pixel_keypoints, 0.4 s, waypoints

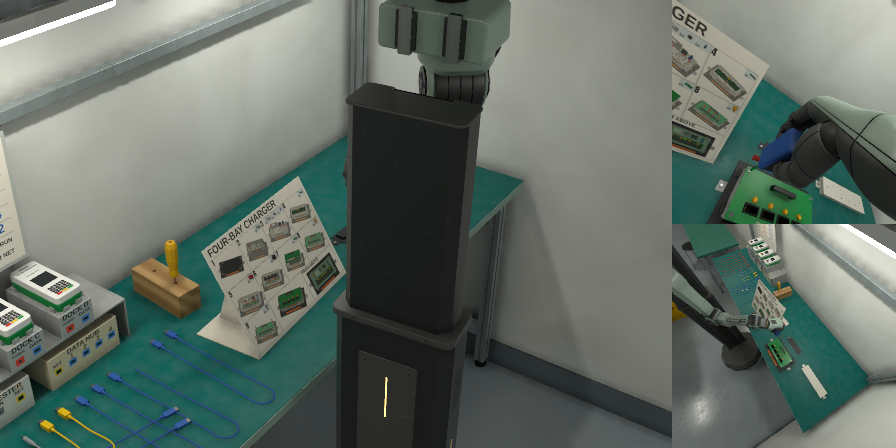R 72 -96 2420, 0 85 53, -77 -34 54, 35, tips 14 28 148, 31 80 150, 9 84 150, -14 52 67. Base. Camera 1428, 0 -85 -53

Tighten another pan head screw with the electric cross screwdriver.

R526385500533446503519442496t520542485i497480494m498479492r500500500 B500500500
